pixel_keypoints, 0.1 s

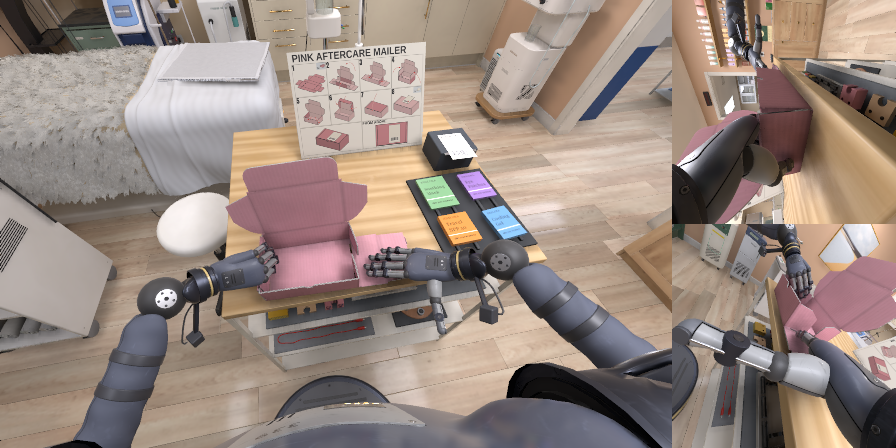R 164 148 638, -19 53 82, -95 -31 -2, 96, tips 121 0 32, 23 142 99, 4 150 107, -18 145 98, -38 123 85. L -169 88 642, 14 -25 96, -99 6 16, 4, tips 15 -38 123, 21 -56 124, 4 -56 125, -12 -56 121, -27 -56 109. Base. Head -8 54. Camera 1481, 0 -59 -81

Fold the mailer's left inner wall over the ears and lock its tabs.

R607542470603584480556565473t500500500i504501499m502503497r501500499 L406591512426555509432555510t506470485i499512495m501509496r500506497l502502499
